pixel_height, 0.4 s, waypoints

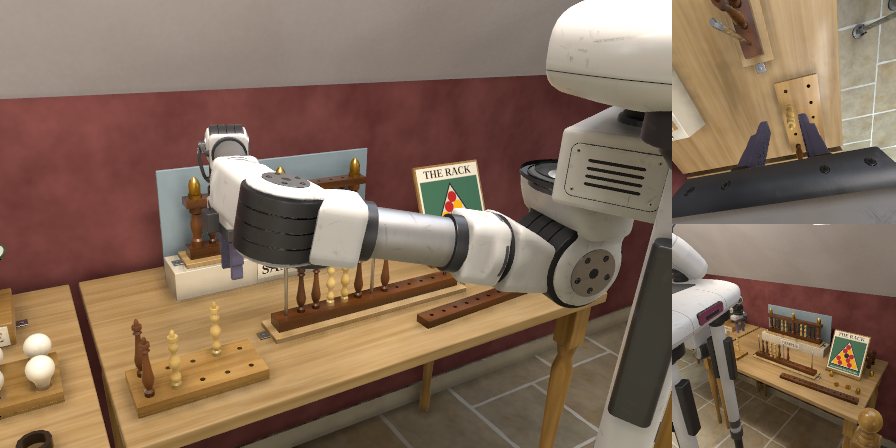R -174 441 907, 0 100 0, 49 0 -87, 40. Base. Camera 635, 1 36 93, 100 -3 0

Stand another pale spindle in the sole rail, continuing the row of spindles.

R211288160500500500500
